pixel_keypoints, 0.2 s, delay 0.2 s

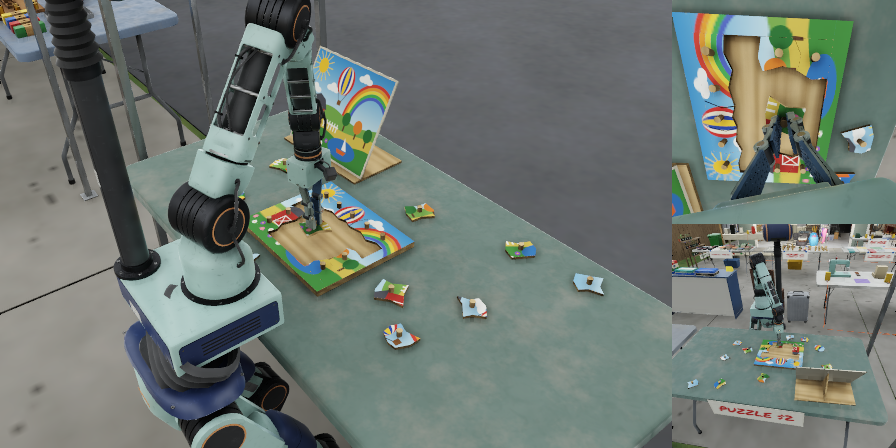R -55 -13 1594, 5 80 59, -59 50 -63, 12. Base. Camera 1019, -3 -80 -59

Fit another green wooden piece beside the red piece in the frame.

R443423518450481515446486519
